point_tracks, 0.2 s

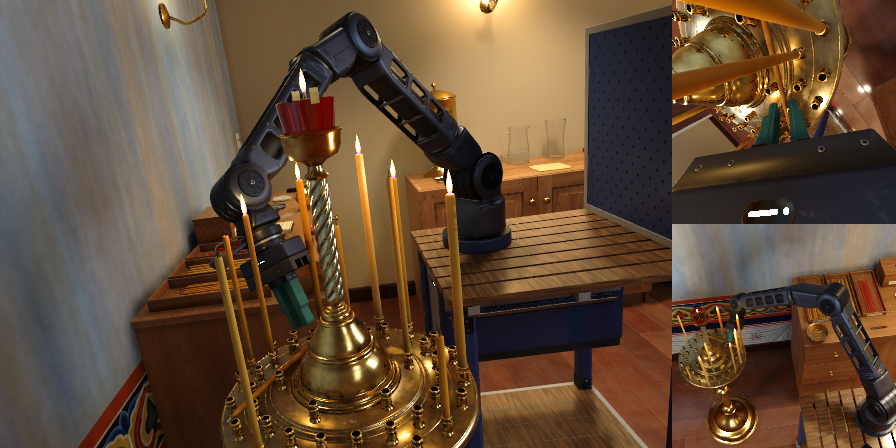R -55 150 731, 44 89 -7, -70 39 60, 14. Camera 478, -14 -95 -27
0: (267.5, 249.7, 0.740)
1: (307.2, 314.8, 0.721)
2: (293.3, 320.6, 0.741)

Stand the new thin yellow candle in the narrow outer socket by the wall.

0: (269.5, 253.6, 0.739)
1: (309.3, 318.9, 0.721)
2: (295.3, 324.5, 0.741)
